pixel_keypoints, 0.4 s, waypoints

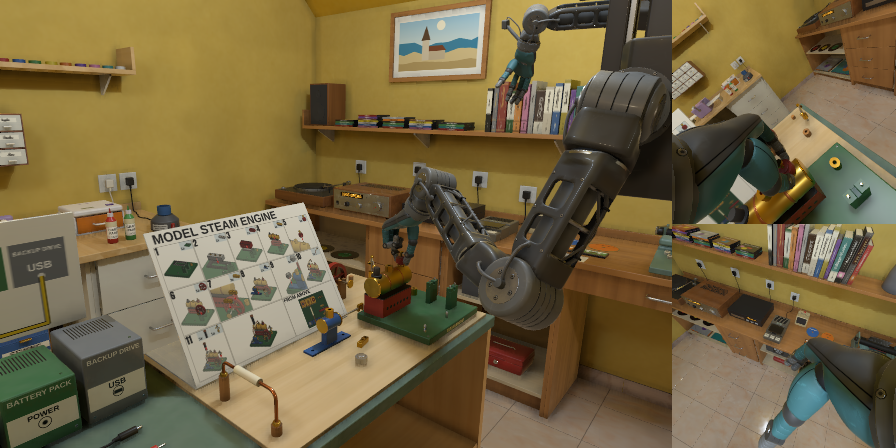R 535 -419 1493, -49 85 19, 59 16 79, 96, tips 15 -12 123, 21 106 124, 4 106 125, -13 107 122. L 162 84 1168, 0 97 23, 63 18 -75, 9, tips 14 -30 124, 18 -63 126, 7 -44 70, -11 -42 62. Base. Camera 503, 1 -97 -24

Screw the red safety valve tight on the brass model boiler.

R688251500 L565478500566551502560548496t496482497i505517495m500500500r500500500 B500500500
